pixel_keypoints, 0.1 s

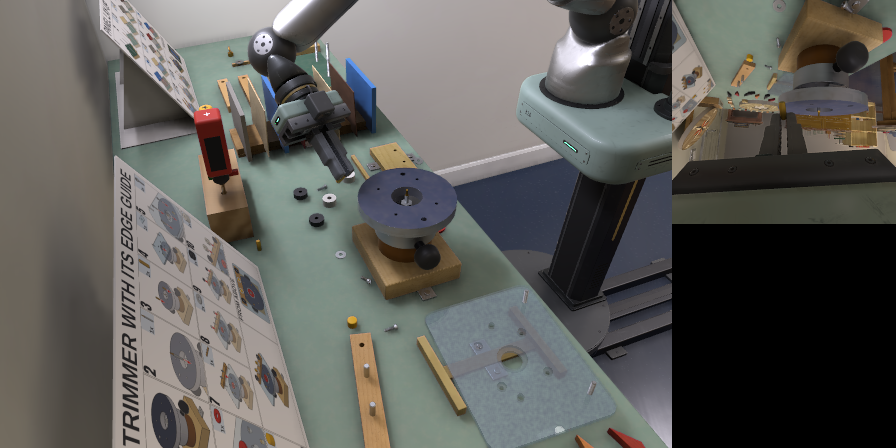R 9 -83 814, 50 85 -17, 77 -34 53, 6. Base. Camera 641, -5 -75 -66

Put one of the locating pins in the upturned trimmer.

R476320517511408501521401496 B500500500
